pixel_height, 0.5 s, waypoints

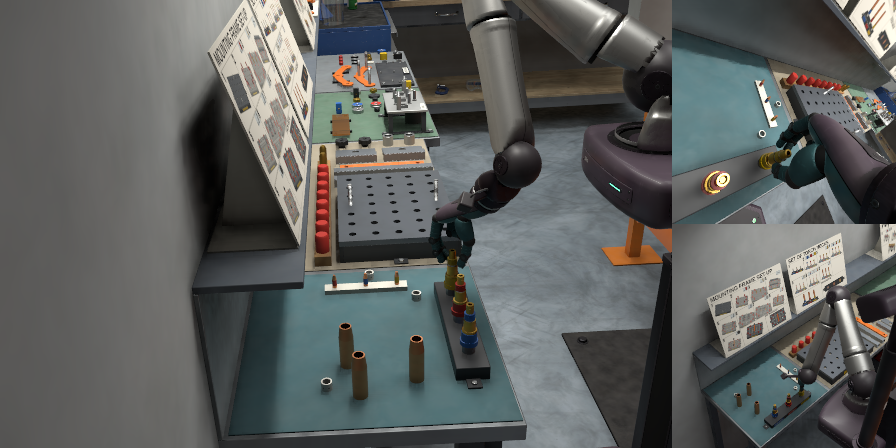R 179 648 1139, 0 100 0, -71 0 70, 23, tips 15 28 125, 23 66 126, 7 66 126, -10 41 65, -22 39 59. Base. Camera 753, -3 45 89, 100 6 0

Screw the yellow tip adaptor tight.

R452256105499362501501t500500500i500500500r500499501l500500500 B500500500
